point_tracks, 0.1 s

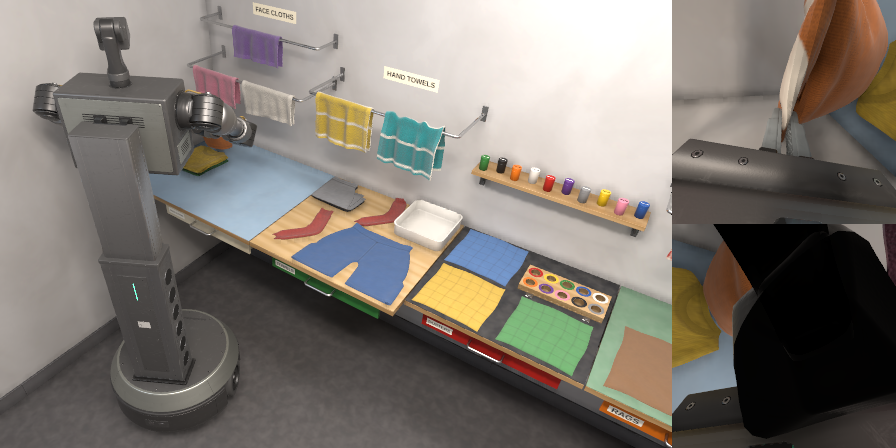R -554 -492 2459, 23 -14 96, 29 -93 -21, 8. L -661 -541 2517, 33 -11 94, -30 93 21, 8. Base. Camera 2112, 3 -80 -60
0: (203.9, 116.1, 2.344)
1: (215.4, 120.3, 2.462)
2: (216.8, 114.5, 2.456)
10: (181.2, 107.0, 2.404)
11: (195.6, 112.4, 2.520)
12: (197.0, 106.7, 2.514)
base: (0.000, 0.000, 0.000)

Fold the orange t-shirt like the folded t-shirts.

0: (203.9, 116.1, 2.343)
1: (215.4, 120.2, 2.461)
2: (216.8, 114.5, 2.455)
10: (181.5, 107.1, 2.405)
11: (195.9, 112.3, 2.521)
12: (197.2, 106.8, 2.515)
